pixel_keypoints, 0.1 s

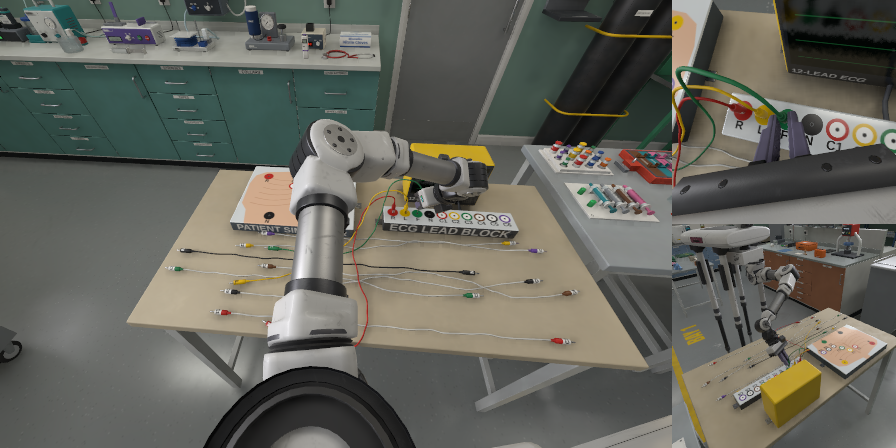R 256 -59 813, -16 17 97, 95 -24 20, 11. Base. Camera 1468, 0 -68 -74

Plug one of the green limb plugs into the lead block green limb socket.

R606454504581472505587469502
